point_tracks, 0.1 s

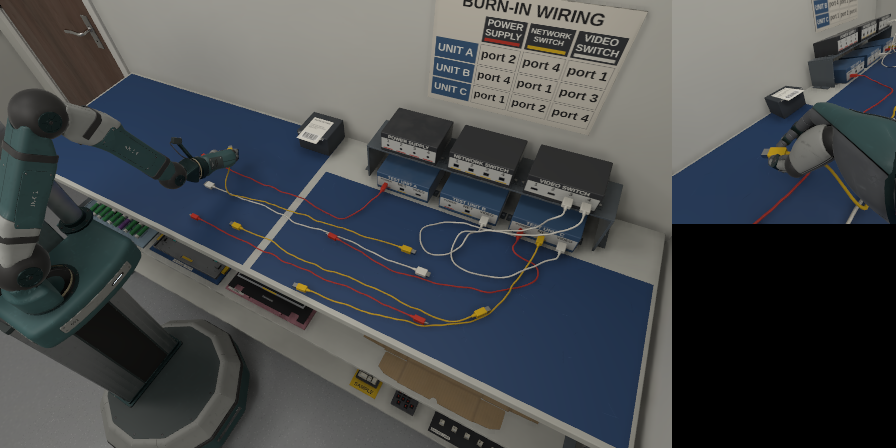R -337 -229 1322, 0 -35 94, 100 -9 -3, 4, tips 16 33 124, 16 59 126, 7 44 64. Base. Camera 1819, -10 -61 -78
0: (219.2, 158.6, 1.210)
1: (225.3, 151.2, 1.322)
2: (232.7, 150.5, 1.322)
3: (0.016, 0.033, 0.124)
4: (0.016, 0.059, 0.126)
5: (0.007, 0.044, 0.064)
base: (0.000, 0.000, 0.000)

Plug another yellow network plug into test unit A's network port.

0: (235.9, 160.2, 1.188)
1: (244.5, 151.7, 1.300)
2: (250.8, 151.6, 1.298)
3: (0.017, 0.045, 0.121)
4: (0.018, 0.047, 0.122)
5: (0.007, 0.045, 0.063)
